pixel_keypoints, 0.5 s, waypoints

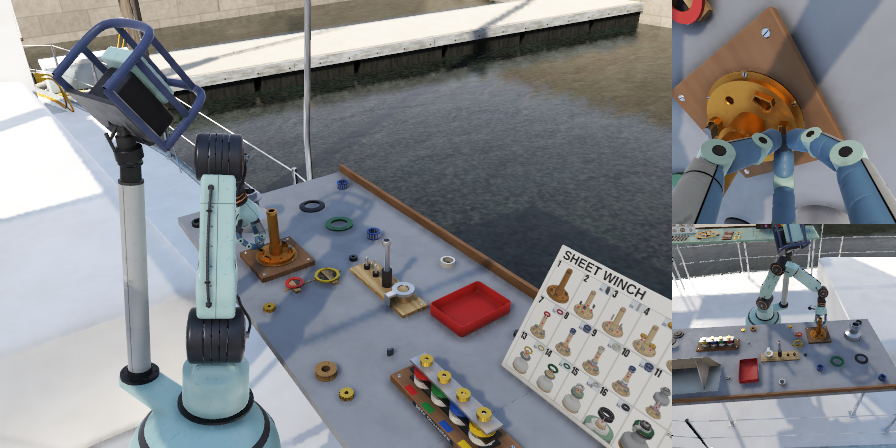R -229 56 1716, 28 79 55, -83 -10 55, 5, tips 0 -10 147, 9 5 147, -9 5 146. Base. Camera 941, -5 -87 -49

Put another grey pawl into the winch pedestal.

R406477503423527504419526501t500506497i492493495m508496496 B500500500
